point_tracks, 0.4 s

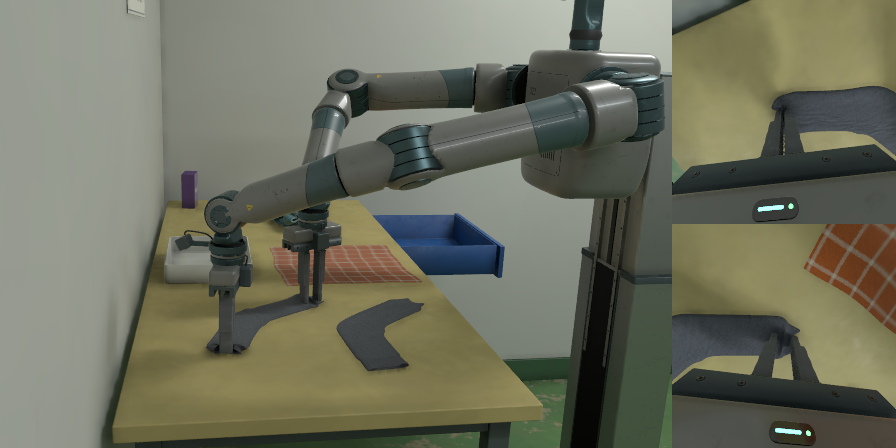R -58 164 1670, -4 97 24, 81 -11 57, 24. L -207 229 1392, -5 97 24, 2 -24 97, 4. Base. Camera 708, 4 -97 -24
0: (311.2, 244.6, 1.641)
1: (301.5, 297.0, 1.658)
2: (317.6, 293.7, 1.683)
10: (226.5, 283.7, 1.363)
11: (226.7, 341.3, 1.403)
12: (224.7, 346.3, 1.380)
base: (0.000, 0.000, 0.000)

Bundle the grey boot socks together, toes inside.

0: (307.4, 246.1, 1.636)
1: (301.4, 297.9, 1.658)
2: (310.4, 296.1, 1.672)
10: (227.0, 282.9, 1.373)
11: (227.0, 340.5, 1.411)
12: (225.3, 344.7, 1.392)
